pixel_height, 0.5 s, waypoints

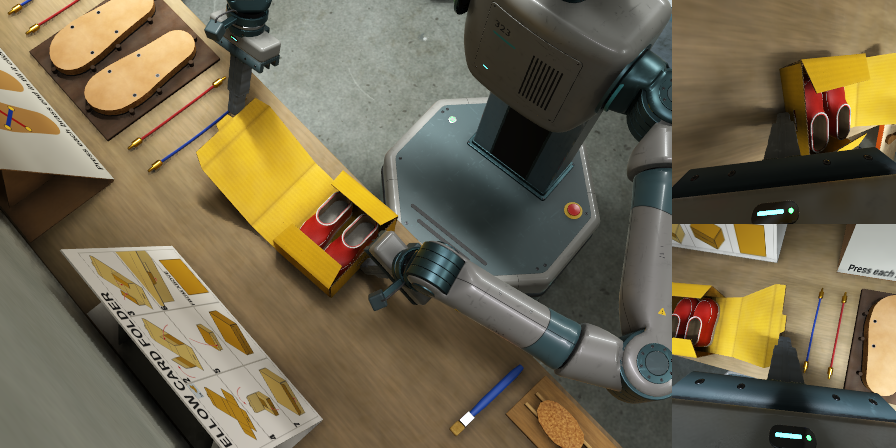R -174 1294 738, -17 90 -39, -73 15 67, 0. L 68 1396 466, -34 89 31, -66 -46 59, 0. Base. Camera 1414, 0 93 37, 100 -1 0

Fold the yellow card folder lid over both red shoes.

R281124199485493458500 L368265017503500503500 B500500500
